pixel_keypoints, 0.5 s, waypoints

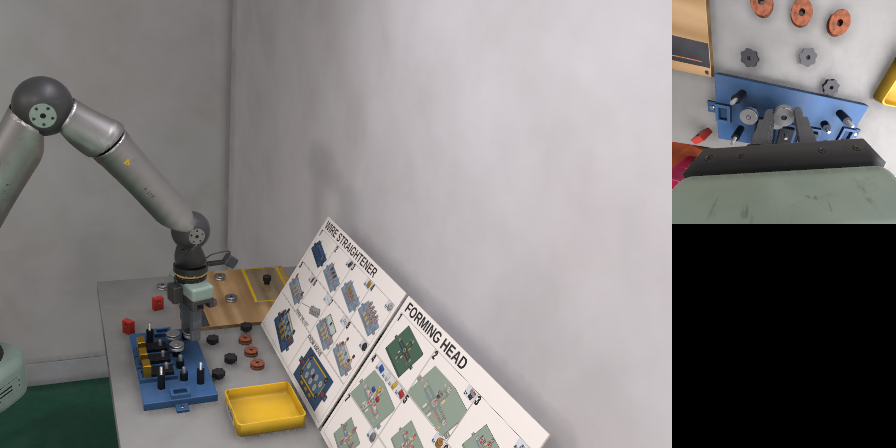R -301 222 1531, -7 94 34, 60 31 -74, 28. Base. Camera 807, 7 -94 -33

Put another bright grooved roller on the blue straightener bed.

R344600472343674471345687474 B500500500
